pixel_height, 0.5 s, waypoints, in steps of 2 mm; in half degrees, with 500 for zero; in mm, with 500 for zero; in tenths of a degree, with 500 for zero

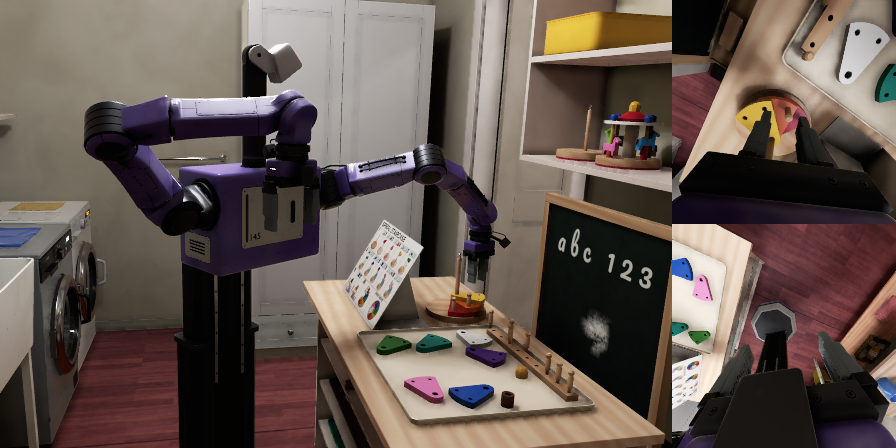R -81 246 1184, 0 100 0, -69 0 -72, 94. L 467 553 1865, 0 100 0, -81 0 -58, 36. Base. Camera 1505, 1 21 98, 100 -3 0

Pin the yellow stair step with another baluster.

R290220629 L476277476 B514500460
